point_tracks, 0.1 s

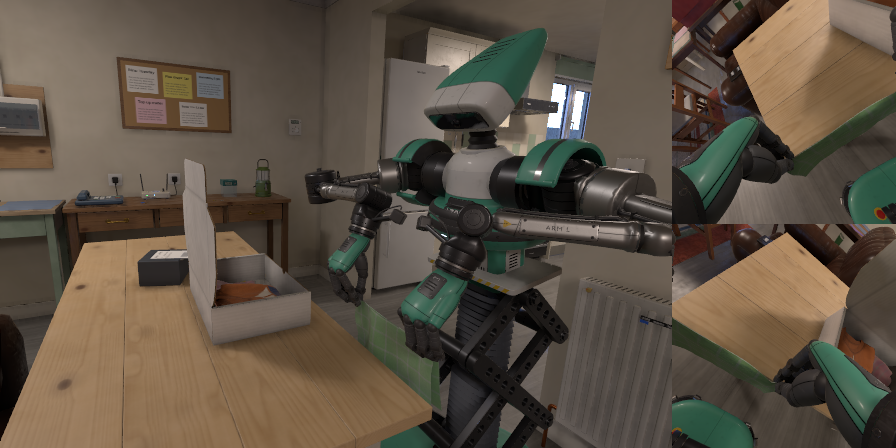R 45 161 800, 22 94 26, -84 32 -43, 0, tips 14 41 124, 22 51 126, 3 49 125, -13 47 121, -27 49 109. L 147 202 617, 16 91 38, 87 -31 37, 0, tips 14 -39 125, 21 -51 126, 5 -48 125, -13 -47 122, -27 -49 109. Base. Camera 1205, 3 -98 -21
0: (343.6, 246.2, 0.769)
1: (359.4, 295.7, 0.805)
2: (351.8, 299.4, 0.796)
3: (0.014, 0.041, 0.124)
4: (0.022, 0.051, 0.126)
5: (0.003, 0.049, 0.125)
6: (-0.013, 0.047, 0.121)
7: (-0.027, 0.049, 0.109)
10: (418.2, 283.5, 0.571)
11: (428.3, 342.0, 0.621)
12: (418.9, 347.2, 0.613)
13: (0.014, -0.039, 0.125)
14: (0.021, -0.051, 0.126)
15: (0.005, -0.048, 0.125)
16: (-0.013, -0.047, 0.122)
17: (-0.027, -0.049, 0.109)
base: (0.000, 0.000, 0.000)

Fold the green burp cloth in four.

0: (337.5, 251.2, 0.764)
1: (352.2, 301.6, 0.798)
2: (344.4, 305.2, 0.790)
3: (0.020, 0.078, 0.103)
4: (0.018, 0.028, 0.114)
5: (0.005, 0.040, 0.119)
6: (-0.013, 0.047, 0.122)
7: (-0.027, 0.050, 0.109)
10: (411.1, 291.4, 0.565)
11: (420.2, 350.7, 0.614)
12: (410.5, 355.8, 0.606)
13: (0.021, -0.078, 0.103)
14: (0.019, -0.027, 0.115)
15: (0.005, -0.038, 0.119)
16: (-0.013, -0.048, 0.122)
